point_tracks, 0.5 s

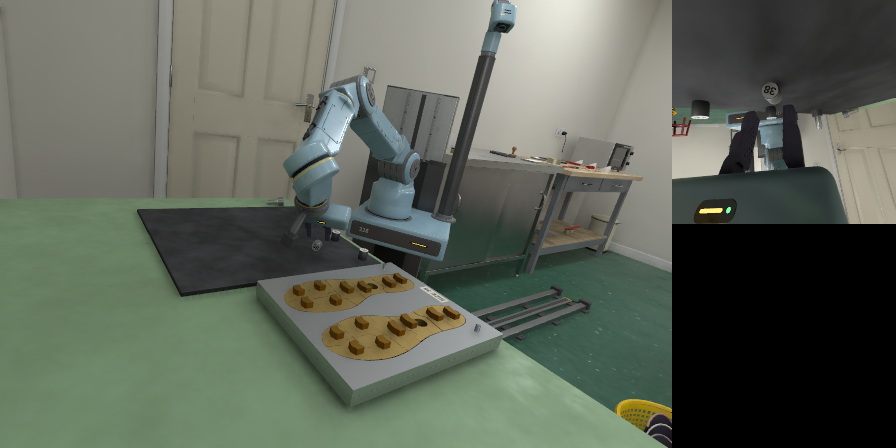R -51 17 839, -4 61 79, -97 -21 12, 29. Camera 336, 17 -94 -31
0: (310.9, 193.8, 0.744)
1: (322.5, 233.1, 0.836)
2: (300.8, 228.3, 0.842)

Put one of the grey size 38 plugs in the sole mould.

0: (311.5, 195.3, 0.746)
1: (322.8, 234.8, 0.837)
2: (301.1, 230.0, 0.843)
